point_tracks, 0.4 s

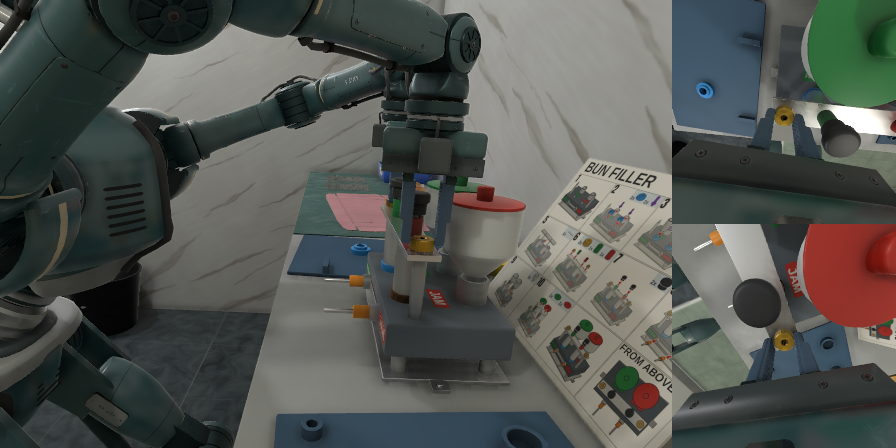R 103 11 527, -6 97 25, 99 8 -9, 28. L 100 -52 750, -5 96 29, -11 28 -95, 26. Base. Camera 330, 5 -96 -26
0: (433.1, 129.4, 0.497)
1: (401.4, 230.4, 0.529)
2: (442.3, 233.9, 0.525)
10: (400.5, 120.0, 0.716)
11: (394.2, 195.5, 0.729)
12: (393.8, 189.6, 0.772)
base: (0.000, 0.000, 0.000)

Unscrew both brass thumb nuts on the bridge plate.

0: (432.5, 129.3, 0.498)
1: (411.5, 234.4, 0.515)
2: (430.4, 229.6, 0.541)
10: (401.8, 120.6, 0.715)
11: (403.4, 195.5, 0.736)
12: (385.2, 190.7, 0.763)
